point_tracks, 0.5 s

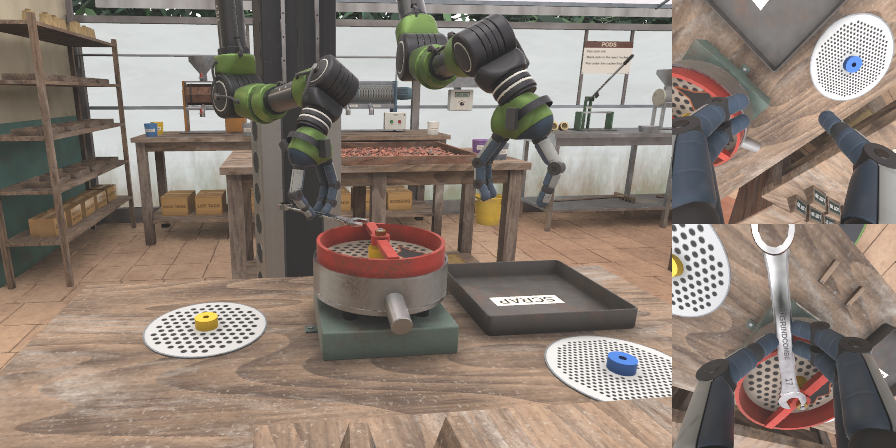R -38 -26 921, 7 95 30, 68 -27 69, 11, tips 0 -14 144, 12 14 146, -12 15 146. L 281 -48 777, 0 97 26, 74 17 -65, 70, tips 0 44 146, 12 -43 146, -12 -43 146. Base. Camera 1189, 0 -97 -26
0: (308.8, 144.4, 0.885)
1: (308.4, 210.9, 0.910)
2: (320.3, 206.7, 0.931)
3: (0.000, -0.014, 0.144)
4: (0.012, 0.014, 0.146)
5: (-0.012, 0.015, 0.146)
10: (520.9, 114.6, 0.746)
11: (542.5, 196.6, 0.747)
12: (486.8, 189.0, 0.806)
13: (0.000, 0.044, 0.146)
14: (0.012, -0.043, 0.146)
15: (-0.012, -0.043, 0.146)
base: (0.000, 0.000, 0.000)

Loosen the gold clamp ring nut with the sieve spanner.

0: (308.8, 146.5, 0.878)
1: (309.0, 212.2, 0.910)
2: (316.1, 209.3, 0.925)
3: (0.000, 0.009, 0.133)
4: (0.012, -0.006, 0.136)
5: (-0.012, -0.006, 0.137)
10: (521.2, 114.7, 0.746)
11: (542.8, 196.8, 0.747)
12: (487.0, 189.1, 0.806)
13: (0.000, 0.045, 0.146)
